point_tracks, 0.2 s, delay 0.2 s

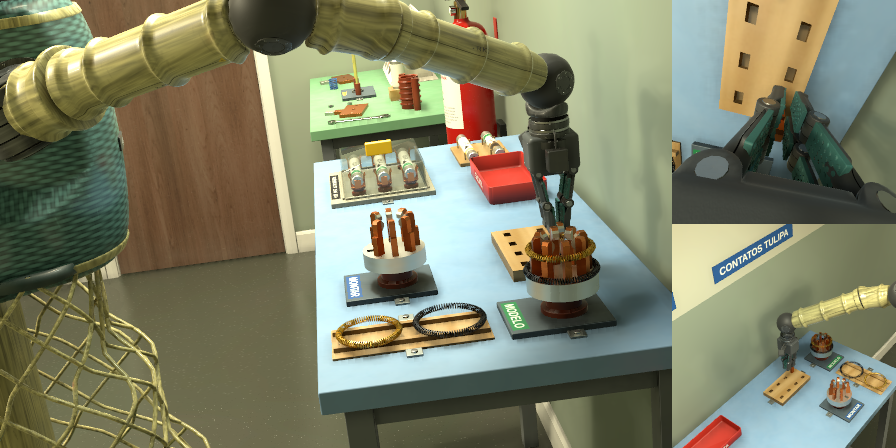R 362 -8 1586, 14 94 31, 99 -14 -2, 9. Base. Camera 1493, -13 -94 -31
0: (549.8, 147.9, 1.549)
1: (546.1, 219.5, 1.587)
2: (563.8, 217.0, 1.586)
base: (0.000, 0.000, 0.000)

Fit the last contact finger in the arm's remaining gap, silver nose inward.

0: (549.6, 145.3, 1.548)
1: (548.7, 216.6, 1.586)
2: (560.9, 214.8, 1.585)
